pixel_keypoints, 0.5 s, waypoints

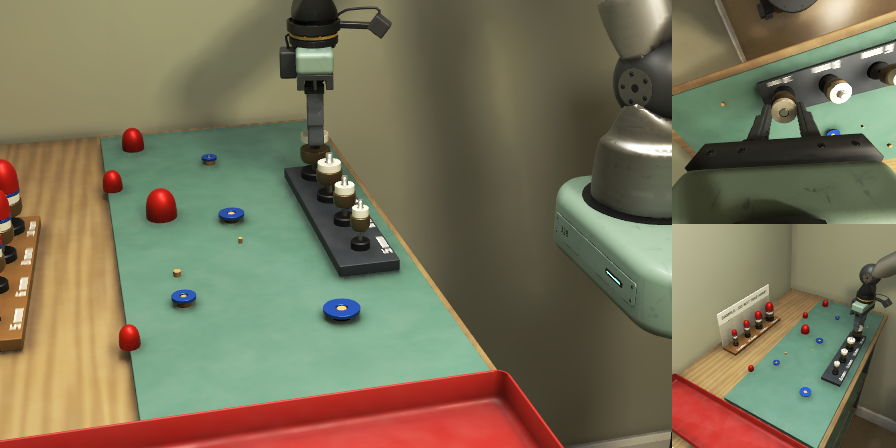R -28 -126 1453, 1 91 41, 4 41 -91, 36. Camera 1435, -1 -91 -41

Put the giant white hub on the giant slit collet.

R477242503478363500479380506
